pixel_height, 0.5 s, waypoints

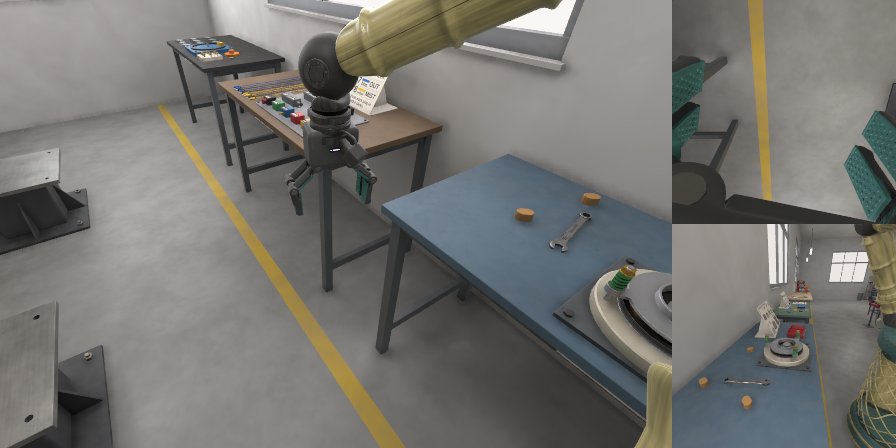R -10 346 502, 0 100 0, -96 0 -28, 112. Base. Camera 608, 0 62 78, 100 0 0

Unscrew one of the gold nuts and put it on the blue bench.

R330201261500500500500 B500500444
